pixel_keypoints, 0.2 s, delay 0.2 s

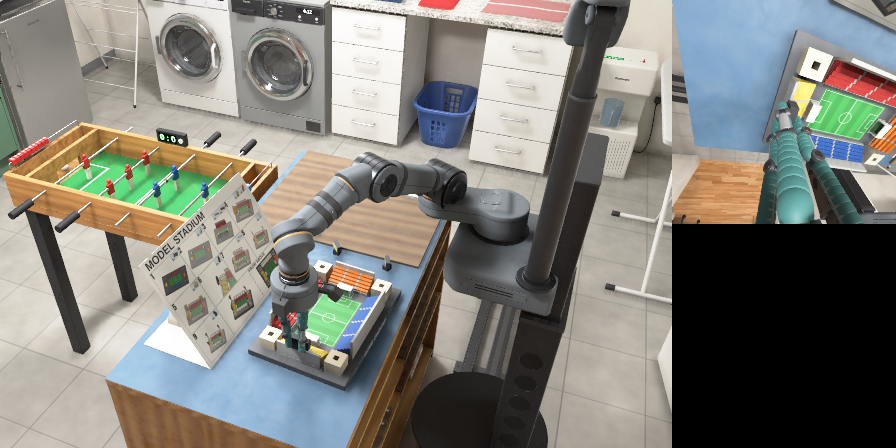R -88 265 1454, -1 80 60, -57 -50 65, 22. Base. Camera 1173, 1 -80 -60

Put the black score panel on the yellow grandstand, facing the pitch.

R458617501463681503457667498 B500500500
